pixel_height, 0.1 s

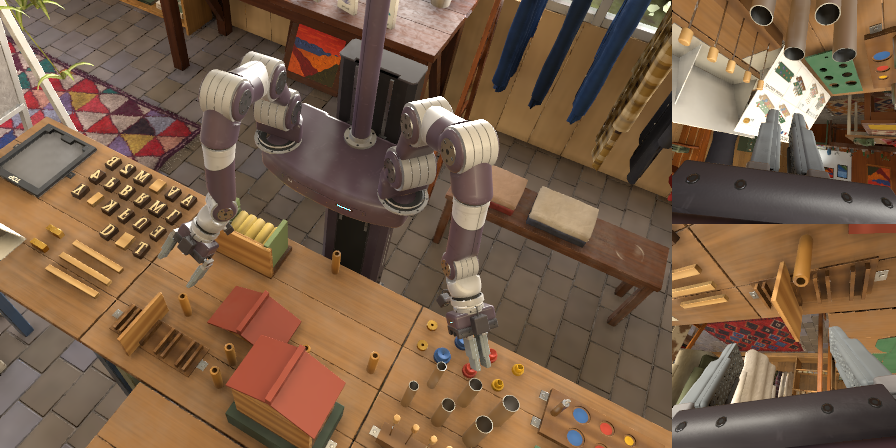R -326 1137 705, -53 79 -31, 74 25 -62, 94. L 381 1072 448, 26 65 -72, 94 -1 33, 14. Base. Camera 1352, 5 80 60, 100 -6 0

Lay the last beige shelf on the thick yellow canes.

R178266216500500500501 L479361281500500500500 B530503501
